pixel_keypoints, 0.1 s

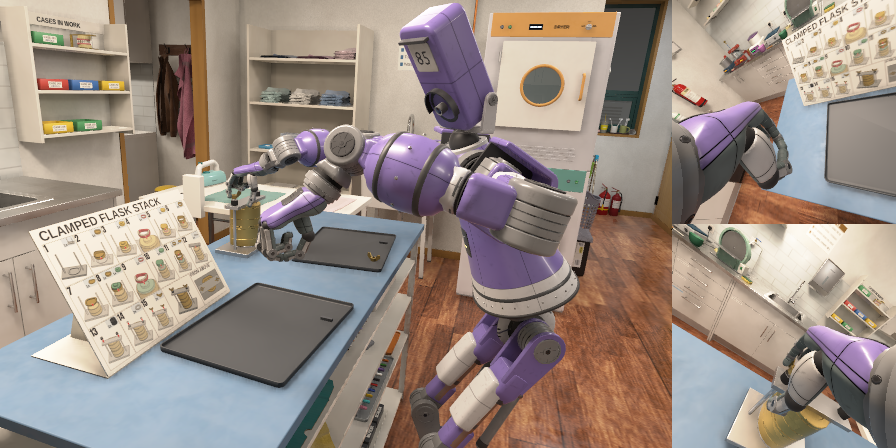R -300 -79 1462, -30 89 36, -89 -39 23, 37, tips 15 9 125, 15 79 125, 6 44 74, -10 40 66. L -91 68 804, -4 96 28, 98 -2 21, 0, tips 17 -39 106, 19 -51 108, 7 -43 68, -10 -41 61. Base. Camera 536, 4 -96 -28

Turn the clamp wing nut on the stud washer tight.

R411404515411464514393452515i500504500m499500500r500500500 L447456501t500499499i501502499m500500501r500500501 B500500500
